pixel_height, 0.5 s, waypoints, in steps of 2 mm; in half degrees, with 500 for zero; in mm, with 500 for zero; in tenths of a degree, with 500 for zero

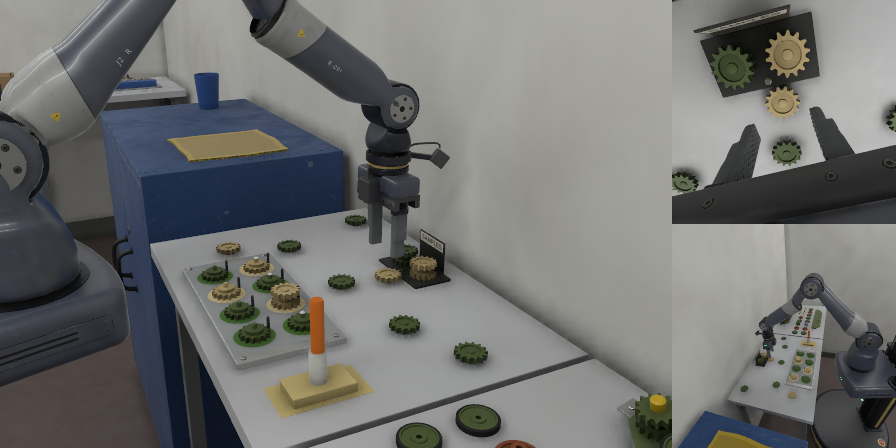R 76 408 981, -1 100 0, 48 0 -88, 54. Base. Camera 1275, 0 36 93, 100 1 0

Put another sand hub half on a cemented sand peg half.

R387269409500501499500 B500500500
